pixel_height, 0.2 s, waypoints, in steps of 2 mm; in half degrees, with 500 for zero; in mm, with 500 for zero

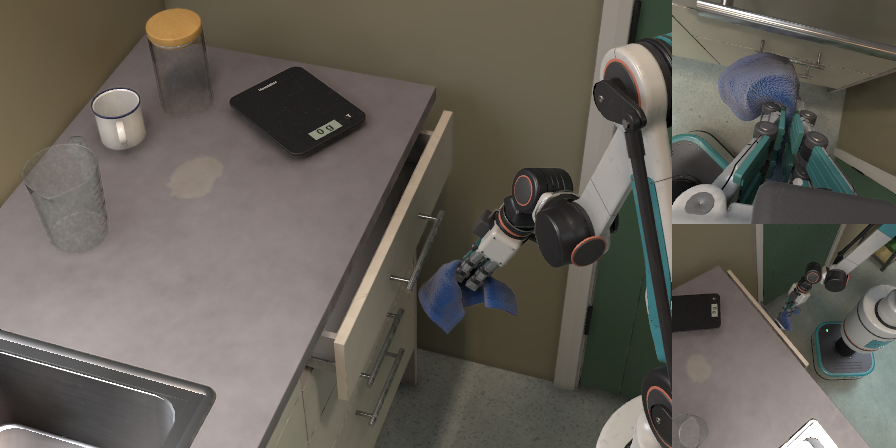R 156 1412 1331, -41 90 17, 38 0 93, 5. Camera 2198, -4 69 72, 100 5 0

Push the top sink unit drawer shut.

R469273393500500500495
